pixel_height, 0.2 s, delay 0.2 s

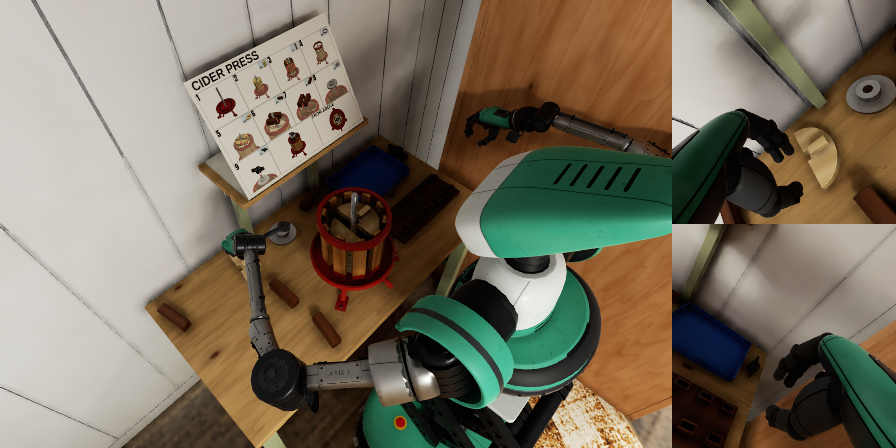R 412 857 969, -19 96 21, -67 -29 68, 28, tips 15 25 124, 24 68 125, 6 68 125, -10 40 66, -22 39 59. L -260 996 639, -1 100 1, 57 1 -82, 30, tips 15 -24 124, 24 -70 125, 6 -69 125, -10 -40 66, -21 -39 59. Base. Camera 1168, -1 80 60, 100 1 0

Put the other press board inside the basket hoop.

R473141291500500500501t500500500i500500500m500499500r500500500l500500499 L249259150499500499501t500500500i501500501m500500500r500500500l500500500
